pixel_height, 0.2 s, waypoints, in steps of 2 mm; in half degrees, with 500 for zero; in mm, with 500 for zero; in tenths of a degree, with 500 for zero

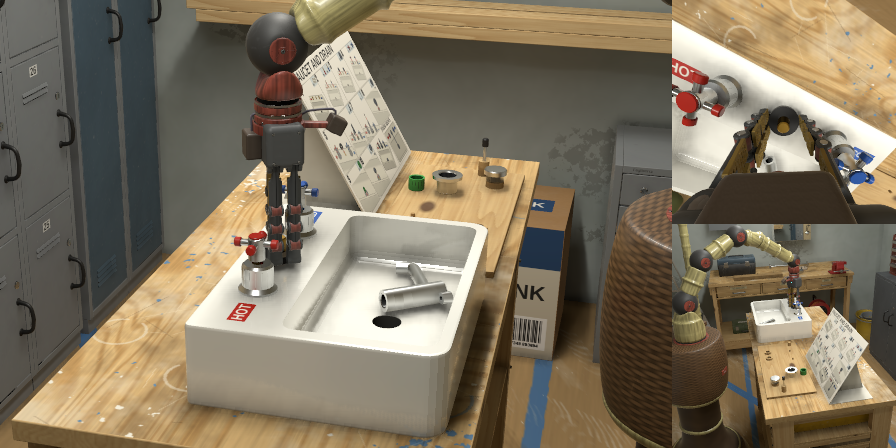R -69 603 1434, 1 100 0, -27 0 96, 48. Base. Camera 1606, 1 37 93, 100 -2 0

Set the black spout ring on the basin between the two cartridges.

R278244499500500500497 B500500500
